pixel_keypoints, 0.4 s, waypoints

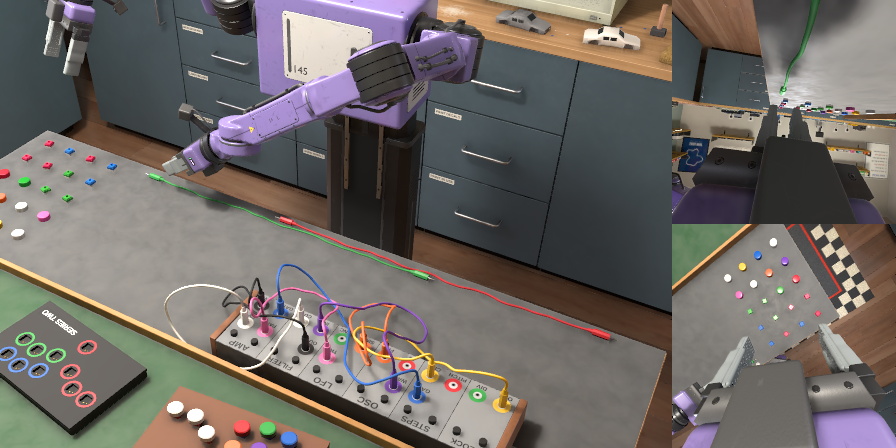R -551 -330 1599, -34 87 36, -60 -49 63, 94. L -330 -121 1631, -72 21 66, -49 51 -70, 20. Base. Camera 972, 0 -79 -62

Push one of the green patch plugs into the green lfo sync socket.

R240168500 L357394523317424523329410522 B500500500
